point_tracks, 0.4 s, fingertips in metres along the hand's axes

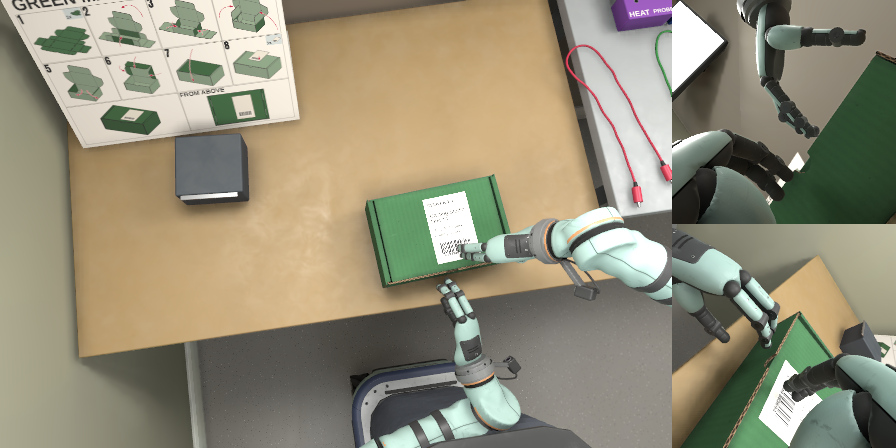R 263 44 895, 6 2 100, -100 7 6, 81, tips 13 -11 103, 18 89 104, 5 90 105. L 190 124 931, -38 -68 63, 13 63 76, 39, tips 13 -16 104, 19 -71 106, 3 -64 105. Base. Camera 1810, 0 -20 -98
0: (512.2, 251.6, 0.775)
1: (523.9, 247.3, 0.891)
2: (462.6, 251.2, 0.898)
3 thumb: (0.013, -0.011, 0.103)
4 index: (0.018, 0.089, 0.104)
5 middle: (0.005, 0.090, 0.105)
10: (483.2, 352.0, 0.856)
11: (444.3, 303.4, 0.954)
12: (445.2, 285.2, 0.909)
13 thumb: (0.013, -0.016, 0.104)
14 index: (0.019, -0.071, 0.106)
15 middle: (0.003, -0.064, 0.105)
base: (0.000, 0.000, 0.000)

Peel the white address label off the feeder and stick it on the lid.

0: (568.2, 224.8, 0.746)
1: (566.4, 236.8, 0.865)
2: (504.1, 232.0, 0.864)
3 thumb: (0.013, -0.010, 0.103)
4 index: (0.018, 0.089, 0.105)
5 middle: (0.004, 0.090, 0.105)
10: (454.1, 370.5, 0.813)
11: (416.5, 319.2, 0.915)
12: (415.9, 297.5, 0.862)
13 thumb: (0.013, -0.008, 0.104)
14 index: (0.018, -0.071, 0.105)
15 middle: (0.003, -0.070, 0.105)
